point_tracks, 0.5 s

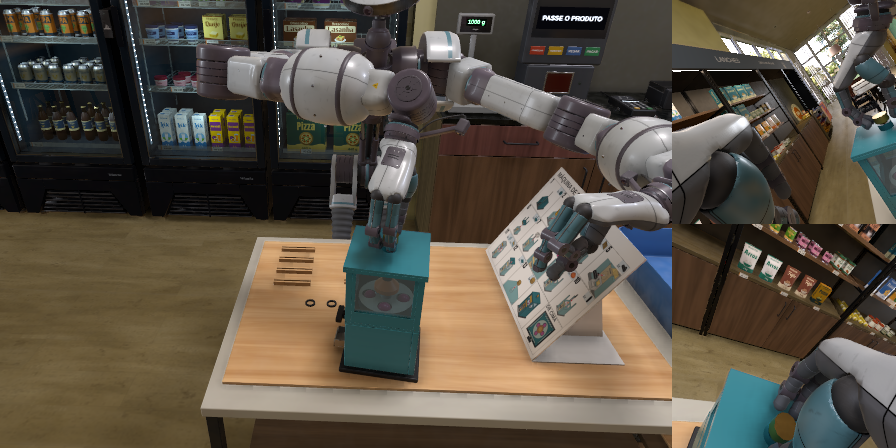R 101 18 902, -1 87 50, -46 44 -77, 36, tips 21 30 153, 33 86 154, 9 86 154. L 335 65 762, -54 80 26, 78 36 51, 2, tips 22 -42 154, 24 -75 155, 9 -54 93. Base. Camera 764, 1 -87 -50
0: (394.7, 173.4, 0.842)
1: (395.6, 226.3, 0.924)
2: (384.0, 240.1, 0.880)
3: (0.021, 0.030, 0.153)
4: (0.033, 0.086, 0.154)
5: (0.009, 0.086, 0.154)
10: (602.6, 202.1, 0.731)
11: (553.9, 266.8, 0.768)
12: (545.9, 262.2, 0.757)
13: (0.022, -0.042, 0.154)
14: (0.024, -0.075, 0.155)
15: (0.009, -0.054, 0.093)
base: (0.000, 0.000, 0.000)

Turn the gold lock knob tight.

0: (395.6, 163.4, 0.833)
1: (396.3, 217.8, 0.914)
2: (384.8, 231.2, 0.871)
3: (0.020, 0.030, 0.153)
5: (0.010, 0.087, 0.154)
10: (602.5, 202.1, 0.731)
11: (553.9, 266.9, 0.768)
12: (545.8, 262.3, 0.756)
14: (0.024, -0.074, 0.155)
